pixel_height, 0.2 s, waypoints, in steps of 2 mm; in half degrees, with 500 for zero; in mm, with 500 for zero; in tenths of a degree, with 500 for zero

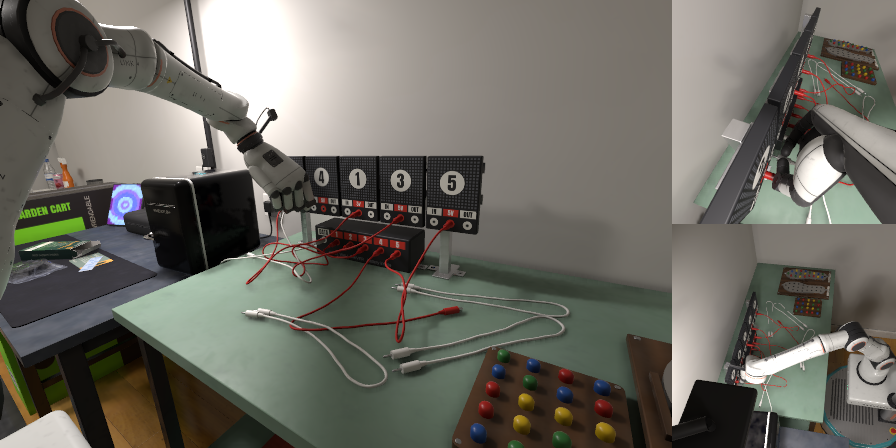R -118 197 840, 5 89 46, 76 26 -59, 0, tips 25 53 155, 26 79 157, 9 64 91, -14 61 81, -31 59 74. Base. Camera 1097, -2 28 96, 100 6 0

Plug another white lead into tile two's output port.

R295209450t500503499i501495497m500500499r500500499l500500500 B500500500
